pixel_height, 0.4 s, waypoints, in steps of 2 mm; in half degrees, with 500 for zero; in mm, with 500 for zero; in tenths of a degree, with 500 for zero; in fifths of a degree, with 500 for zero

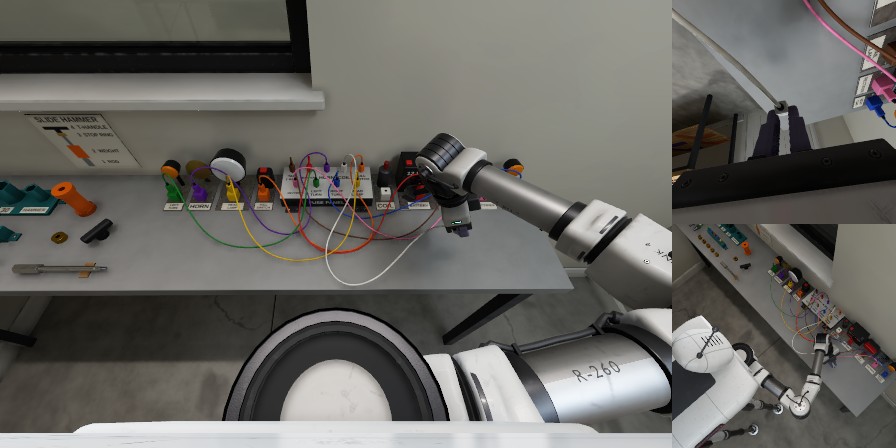R 288 517 351, 49 87 -6, 14 -1 99, 13. Base. Head 0 55. Camera 1445, 0 82 57, 100 0 0

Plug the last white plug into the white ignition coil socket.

R438201471513532546487 B500500500 E499500
